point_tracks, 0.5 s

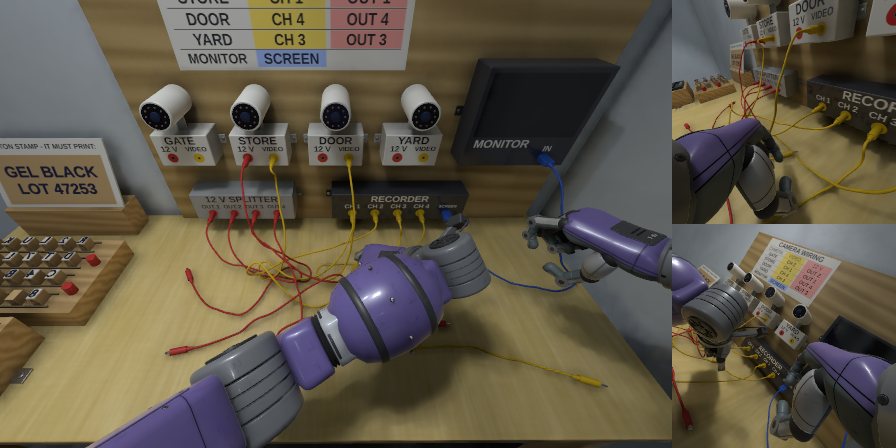R 308 52 434, -21 40 89, -43 -86 29, 12, tips 17 28 107, 17 67 108, 6 43 74, -10 40 66. L 96 94 584, 15 40 90, 93 24 -26, 13, tips 17 -27 106, 17 -67 108, 6 -43 74, -10 -40 66. Base. Head 0 43. Camera 515, 0 -74 -68
0: (622.1, 225.9, 0.327)
1: (542.1, 266.3, 0.429)
2: (528.7, 247.5, 0.439)
3: (0.017, 0.028, 0.107)
4: (0.017, 0.067, 0.108)
5: (0.006, 0.043, 0.074)
6: (-0.010, 0.040, 0.066)
10: (380.9, 250.1, 0.476)
11: (388.9, 270.5, 0.580)
12: (373.5, 266.1, 0.588)
13: (0.017, -0.027, 0.106)
14: (0.017, -0.067, 0.108)
15: (0.006, -0.043, 0.074)
16: (-0.010, -0.040, 0.066)
base: (0.000, 0.000, 0.000)
head: (-0.001, 0.742)

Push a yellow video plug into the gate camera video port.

0: (621.9, 226.1, 0.327)
1: (541.9, 266.4, 0.430)
2: (528.6, 247.6, 0.439)
3: (0.017, 0.027, 0.107)
10: (376.5, 254.4, 0.494)
11: (385.2, 273.6, 0.598)
12: (370.4, 269.1, 0.607)
